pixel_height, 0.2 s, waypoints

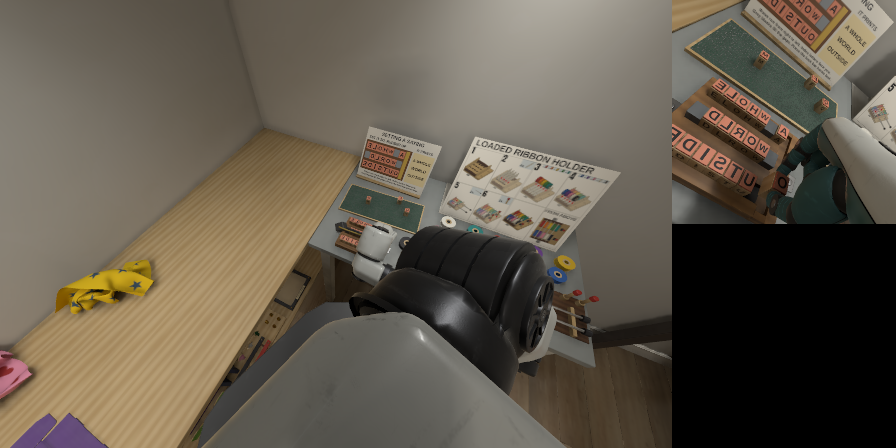R 128 667 373, 1 100 0, 45 0 89, 5, tips 15 33 124, 16 63 125, 6 45 62, -10 43 56, -22 42 51. Base. Head -44 55. Camera 737, 0 82 57, 100 0 0

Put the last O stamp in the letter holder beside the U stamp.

R372246055500498500495t502515495i502485495m500500500r500499500l501499500 B500500500 E501500
